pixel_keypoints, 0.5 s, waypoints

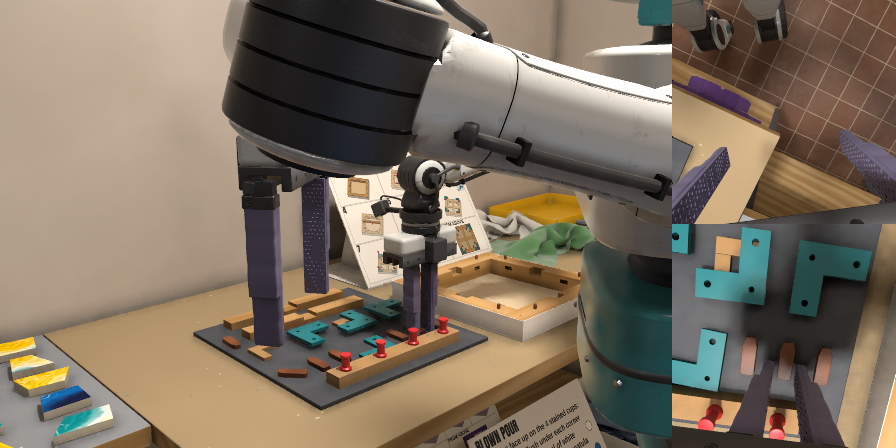R 143 173 1165, 2 98 22, 77 -16 62, 24. L -38 74 641, 2 97 23, -26 22 -94, 128. Base. Camera 458, -2 -97 -23

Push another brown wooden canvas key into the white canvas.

R584551499579654507587649494 L454428501431661501481581500 B500500500
